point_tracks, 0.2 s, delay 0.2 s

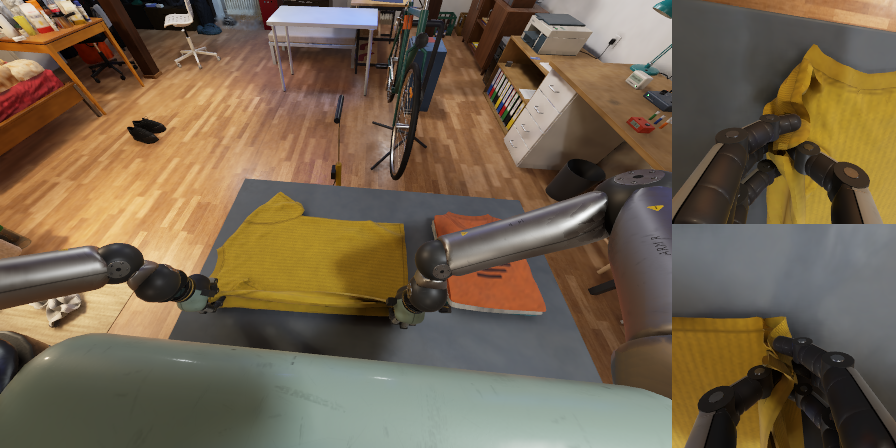R 185 254 668, 0 50 87, -9 87 -49, 4, tips 0 -8 143, 23 0 146, 0 14 146, -23 -1 144. L -362 220 681, 2 43 90, 10 -90 42, 0, tips 0 8 143, 23 6 142, 0 -10 149, -23 4 143. Base. Head 5 55. Camera 736, 0 -57 -82
0: (409.9, 302.0, 0.564)
1: (398.2, 305.8, 0.674)
2: (398.6, 314.4, 0.663)
3: (0.000, -0.008, 0.143)
4: (0.023, 0.000, 0.146)
5: (0.000, 0.014, 0.146)
6: (-0.023, -0.001, 0.144)
10: (189.6, 290.5, 0.573)
11: (214.5, 293.4, 0.686)
12: (212.3, 300.5, 0.677)
13: (0.000, 0.008, 0.143)
14: (0.023, 0.006, 0.142)
15: (0.000, -0.010, 0.149)
16: (-0.023, 0.004, 0.143)
base: (0.000, 0.000, 0.000)
head: (0.088, 0.958)

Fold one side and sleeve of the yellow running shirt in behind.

0: (409.1, 300.0, 0.573)
1: (397.6, 304.7, 0.682)
2: (398.0, 311.8, 0.673)
3: (0.000, 0.007, 0.135)
4: (0.023, -0.009, 0.141)
5: (0.000, 0.003, 0.143)
6: (-0.023, -0.004, 0.143)
10: (193.1, 287.8, 0.585)
11: (217.1, 290.9, 0.698)
12: (215.1, 297.7, 0.689)
13: (0.000, -0.008, 0.135)
15: (0.000, 0.008, 0.141)
16: (-0.023, 0.006, 0.142)
